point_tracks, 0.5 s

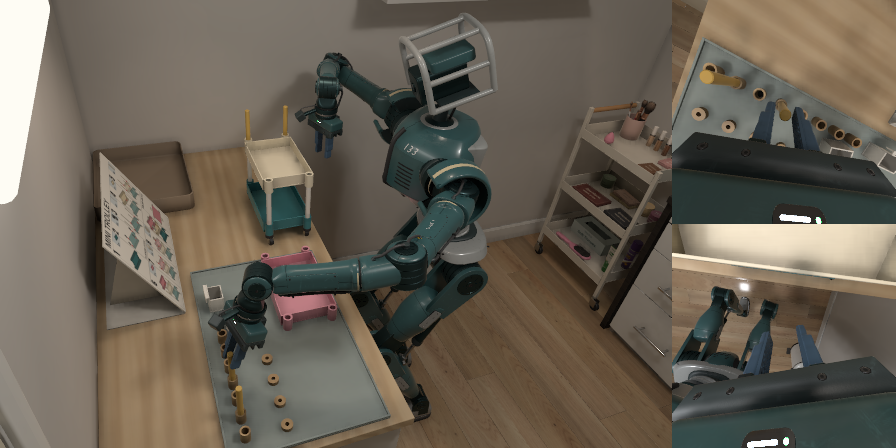R -40 -227 1635, -8 79 61, -65 -50 57, 34. L -226 291 1142, -34 84 42, -56 -54 63, 25. Base. Camera 1049, 7 -79 -61
0: (324.6, 114.7, 1.562)
1: (327.8, 153.7, 1.619)
2: (316.7, 146.3, 1.650)
10: (245.8, 314.2, 1.091)
11: (226.6, 349.5, 1.156)
12: (235.7, 363.9, 1.128)
base: (0.000, 0.000, 0.000)

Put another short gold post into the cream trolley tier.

10: (245.9, 314.6, 1.091)
11: (229.1, 353.9, 1.148)
12: (233.2, 360.3, 1.135)
